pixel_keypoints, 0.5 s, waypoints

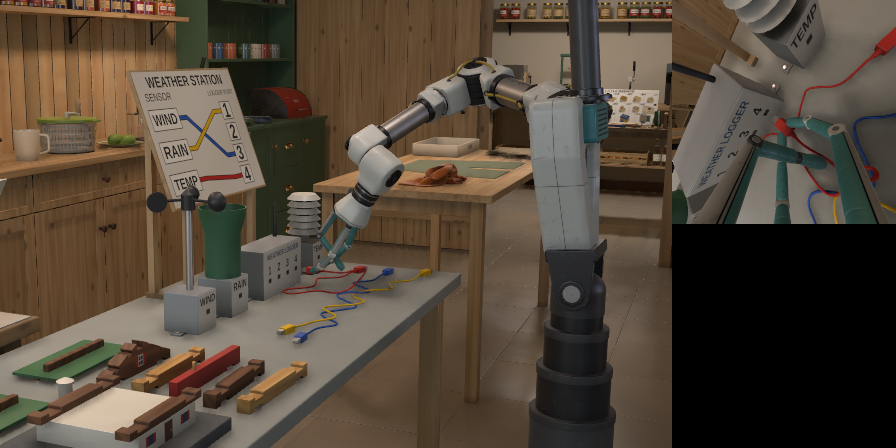R -48 98 2226, -52 76 38, 77 62 -18, 40, tips 0 53 154, 13 4 201, -12 3 201. Base. Camera 1305, 1 -98 -18

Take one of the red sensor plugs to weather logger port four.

R501505501466551501480570503t500500500i487498496m514498497 B500500500
